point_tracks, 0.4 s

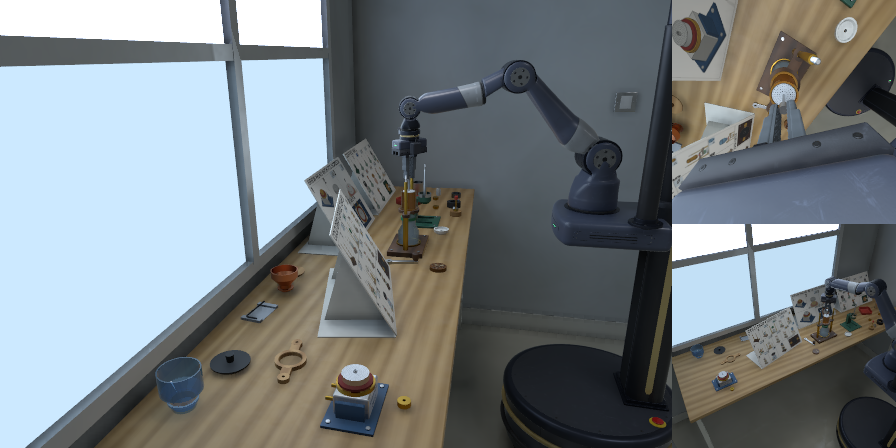R 247 -166 1686, 4 95 32, 88 -18 43, 12. Base. Camera 1420, -4 -95 -31
0: (408.6, 138.4, 1.648)
1: (404.3, 174.6, 1.679)
2: (412.0, 173.3, 1.693)
base: (0.000, 0.000, 0.000)

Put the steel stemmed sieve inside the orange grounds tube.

0: (408.5, 147.8, 1.658)
1: (405.7, 183.4, 1.692)
2: (410.5, 182.5, 1.700)
